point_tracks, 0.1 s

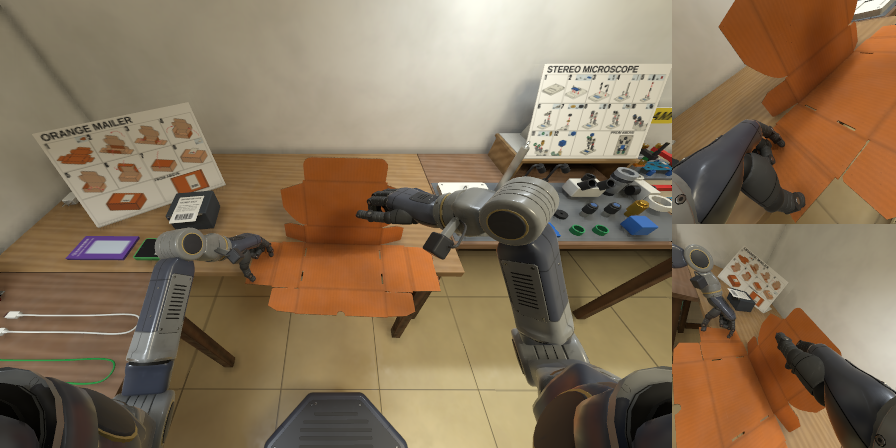R 107 15 502, -20 52 83, -60 -73 32, 0, tips 64 96 80, 23 80 105, 5 84 111, -13 79 106, -32 68 91. L -211 114 685, 20 71 67, -39 69 -61, 50, tips 15 0 124, 16 -88 126, 6 -43 72, -9 -41 65, -21 -39 59. Base. Head 0 48. Camera 1361, 0 -67 -74
0: (413.0, 194.4, 0.403)
1: (389.5, 233.7, 0.499)
2: (383.1, 226.6, 0.506)
3: (0.064, 0.096, 0.080)
4: (0.023, 0.080, 0.105)
5: (0.005, 0.084, 0.111)
6: (-0.013, 0.079, 0.106)
7: (-0.032, 0.068, 0.091)
10: (241.4, 234.4, 0.605)
11: (253.6, 273.1, 0.664)
12: (267.9, 253.7, 0.707)
13: (0.015, 0.000, 0.124)
14: (0.016, -0.088, 0.126)
15: (0.006, -0.043, 0.072)
16: (-0.009, -0.041, 0.065)
17: (-0.021, -0.039, 0.059)
base: (0.000, 0.000, 0.000)
head: (-0.001, 0.838)

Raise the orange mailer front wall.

0: (421.1, 213.6, 0.415)
1: (399.1, 250.2, 0.509)
2: (391.7, 243.9, 0.515)
5: (0.004, 0.083, 0.111)
7: (-0.032, 0.069, 0.091)
10: (243.9, 239.8, 0.620)
11: (255.9, 277.3, 0.678)
12: (269.5, 258.4, 0.721)
13: (0.015, -0.003, 0.125)
14: (0.015, -0.090, 0.126)
15: (0.006, -0.043, 0.073)
16: (-0.010, -0.041, 0.064)
head: (0.001, 0.839)
